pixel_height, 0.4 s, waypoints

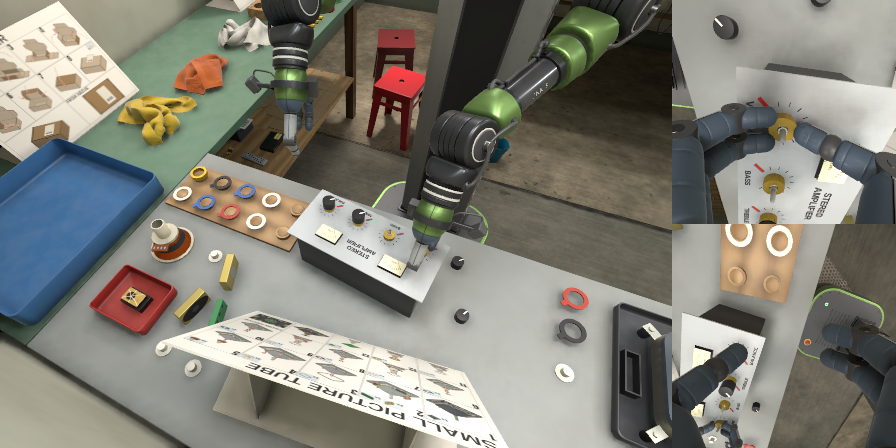R -91 477 556, 0 100 0, 13 0 99, 60, tips 0 -39 138, 12 38 139, -12 37 139. L 142 584 349, 0 100 1, -49 1 -87, 13, tips 0 16 129, 12 -14 130, -12 -14 130. Base. Camera 703, -3 81 58, 100 4 0

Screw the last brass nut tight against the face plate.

R299138226t500500500i500500500m500500500 L421252118499408500513t500507500i500493500m500493500 B500500500
